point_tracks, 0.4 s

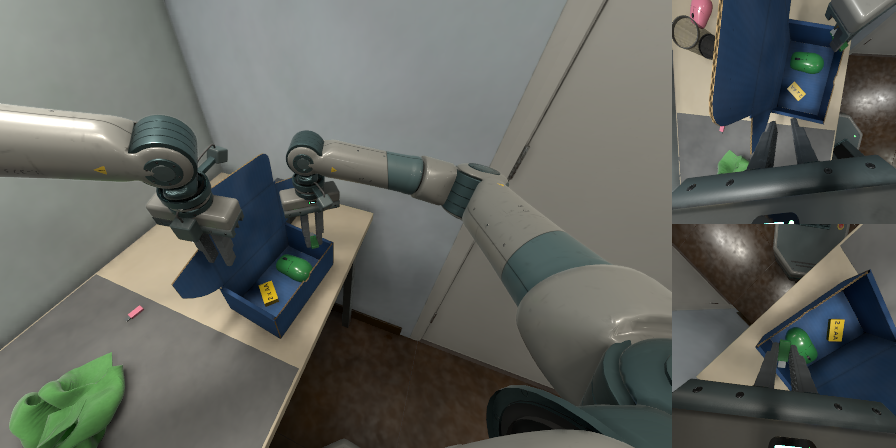R -60 43 720, 0 71 71, -95 22 -22, 19. L -232 65 546, -7 60 80, 98 17 -5, 26. Base. Camera 694, 0 -71 -71
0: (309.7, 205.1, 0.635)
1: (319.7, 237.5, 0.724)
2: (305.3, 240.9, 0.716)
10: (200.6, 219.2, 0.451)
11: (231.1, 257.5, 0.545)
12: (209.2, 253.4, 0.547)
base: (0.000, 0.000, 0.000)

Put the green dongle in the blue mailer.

0: (287.2, 225.2, 0.598)
1: (296.4, 256.6, 0.687)
2: (289.5, 260.5, 0.679)
10: (153.9, 206.4, 0.432)
11: (192.4, 256.3, 0.513)
12: (174.5, 248.0, 0.526)
